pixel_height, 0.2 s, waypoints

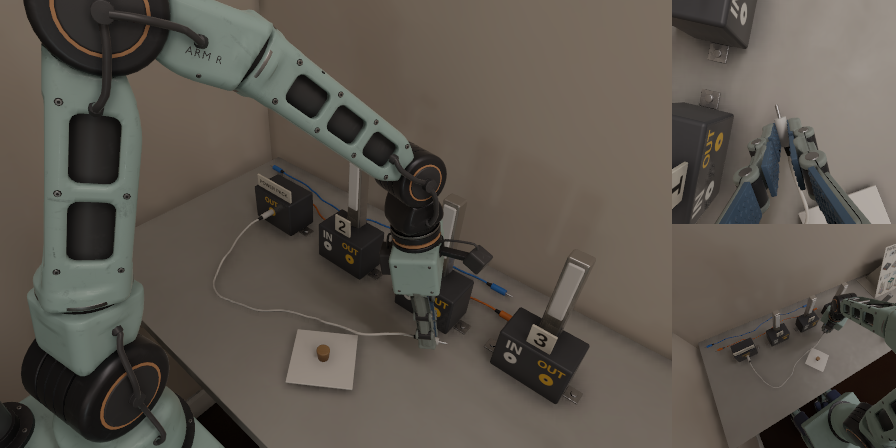R 145 573 465, 20 98 -5, -26 0 -97, 11. Camera 643, 1 62 79, 100 -1 0

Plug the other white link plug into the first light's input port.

R390309075501412500490
